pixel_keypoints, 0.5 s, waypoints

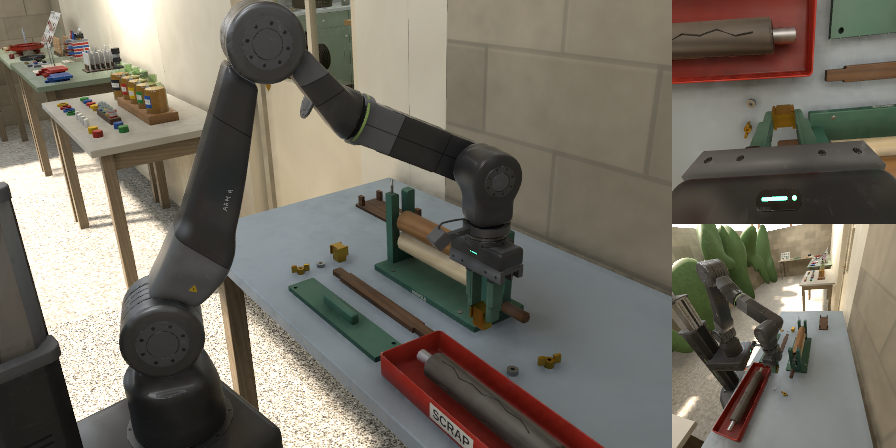R 232 134 1009, 6 92 39, -53 -31 79, 29. Base. Camera 619, -6 -92 -40

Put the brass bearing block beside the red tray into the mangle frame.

R657389488662504493644493485
